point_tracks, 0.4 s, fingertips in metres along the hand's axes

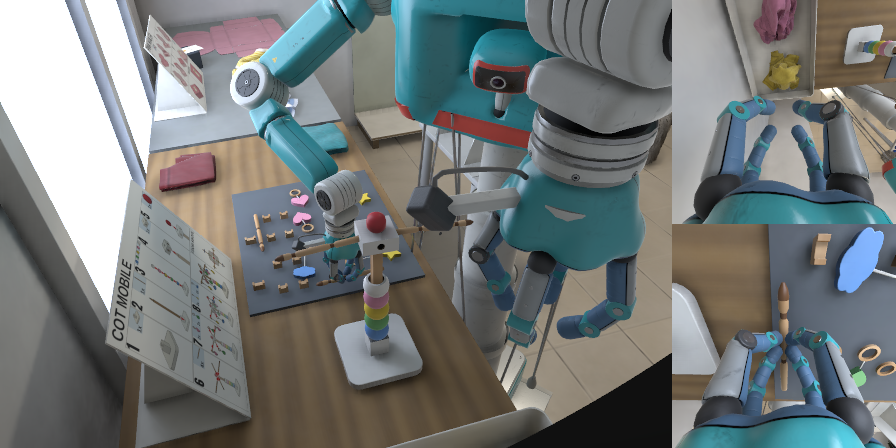R 17 109 1031, 6 78 62, 49 -56 66, 8, tips 0 -11 122, 11 0 122, 0 11 122, -11 0 122. L 147 62 354, 6 78 62, -80 -34 50, 30, tips 0 22 123, 22 0 123, 0 -22 123, -22 0 123. Base. Camera 771, -6 -78 -62
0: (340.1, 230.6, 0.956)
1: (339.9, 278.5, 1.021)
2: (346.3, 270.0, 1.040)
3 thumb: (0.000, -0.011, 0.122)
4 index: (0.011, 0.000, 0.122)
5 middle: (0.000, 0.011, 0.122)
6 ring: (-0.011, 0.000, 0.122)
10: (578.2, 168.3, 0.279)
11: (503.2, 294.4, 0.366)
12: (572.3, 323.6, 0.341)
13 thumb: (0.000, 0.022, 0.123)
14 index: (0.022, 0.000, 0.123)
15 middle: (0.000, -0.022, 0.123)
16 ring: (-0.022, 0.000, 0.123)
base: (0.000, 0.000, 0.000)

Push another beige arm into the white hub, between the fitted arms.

0: (341.7, 197.3, 0.875)
1: (343.4, 250.6, 0.942)
2: (346.0, 244.0, 0.957)
3 thumb: (0.000, 0.001, 0.115)
4 index: (-0.009, 0.000, 0.110)
5 middle: (0.000, -0.009, 0.110)
6 ring: (0.008, 0.000, 0.110)
10: (578.4, 168.6, 0.279)
11: (503.2, 294.6, 0.366)
12: (572.5, 323.9, 0.341)
